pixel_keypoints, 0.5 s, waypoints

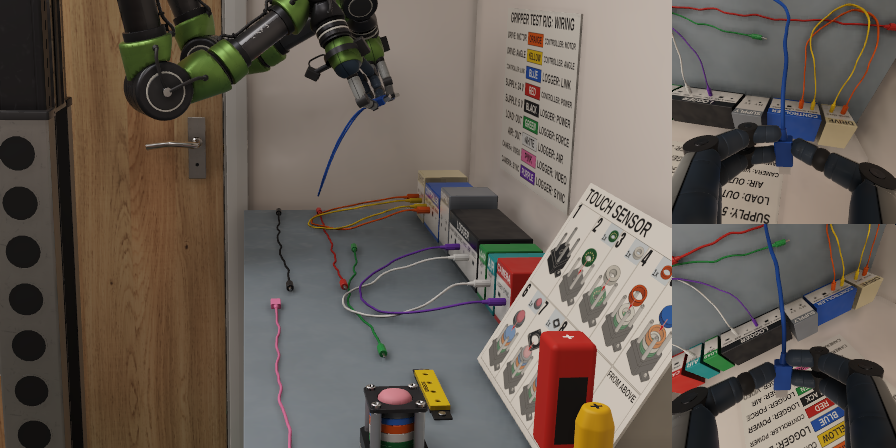R 76 -219 1828, 52 74 43, 7 -55 83, 9, tips 0 -16 128, 12 10 130, -12 12 131. L 103 -257 2071, 29 94 16, -8 -14 99, 9, tips 0 15 128, 12 -11 130, -12 -13 131. Base. Camera 527, 1 -97 -23

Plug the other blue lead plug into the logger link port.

R506354517537431518538422514t500507497i500494497m500492496 L530329514546409512546409516t500494497i500506497m500507496 B500500500
